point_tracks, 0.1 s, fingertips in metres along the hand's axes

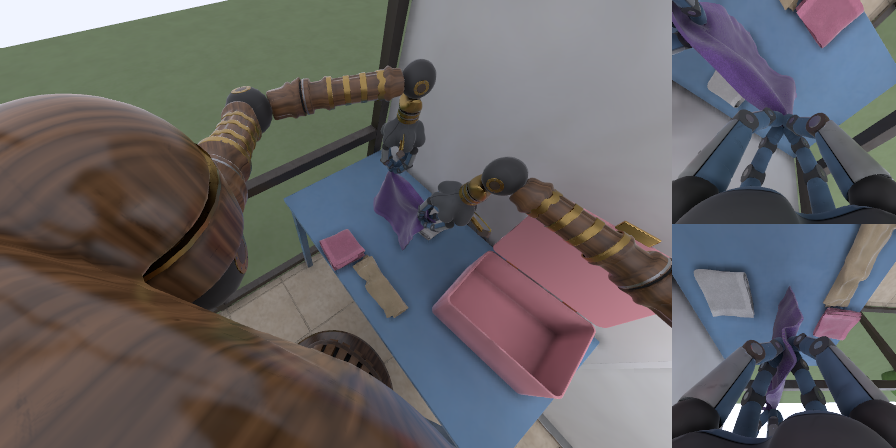R 294 -22 776, -23 28 93, -96 -21 -18, 2, tips 0 -9 181, 15 4 180, 3 12 182, -14 -1 180. L 197 -196 814, 0 53 85, -86 44 -27, 3, tips 0 9 179, 14 1 179, 0 -13 179, -13 0 178. Base. Head 35 58. Camera 1684, 0 -53 -85
0: (451.3, 202.8, 0.664)
1: (428.9, 216.8, 0.778)
2: (423.0, 215.4, 0.774)
3 thumb: (0.000, -0.009, 0.181)
4 index: (0.015, 0.004, 0.180)
5 middle: (0.003, 0.012, 0.182)
6 ring: (-0.014, -0.001, 0.180)
10: (401.4, 135.4, 0.712)
11: (390.5, 166.4, 0.811)
12: (395.8, 163.9, 0.817)
13 thumb: (0.000, 0.009, 0.179)
14 index: (0.014, 0.001, 0.179)
15 middle: (0.000, -0.013, 0.179)
16 ring: (-0.013, 0.000, 0.178)
base: (0.000, 0.000, 0.000)
head: (0.612, 1.012)

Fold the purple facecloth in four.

0: (456.7, 197.9, 0.648)
1: (434.7, 214.8, 0.760)
2: (428.9, 213.5, 0.757)
3 thumb: (0.000, 0.003, 0.174)
4 index: (-0.002, 0.000, 0.172)
5 middle: (0.000, -0.005, 0.171)
6 ring: (0.001, 0.000, 0.172)
10: (402.7, 136.7, 0.712)
11: (392.4, 167.7, 0.810)
12: (396.5, 165.0, 0.817)
13 thumb: (0.000, 0.002, 0.175)
14 index: (0.003, 0.000, 0.172)
15 middle: (0.000, -0.002, 0.173)
16 ring: (-0.003, 0.000, 0.172)
head: (0.611, 1.012)
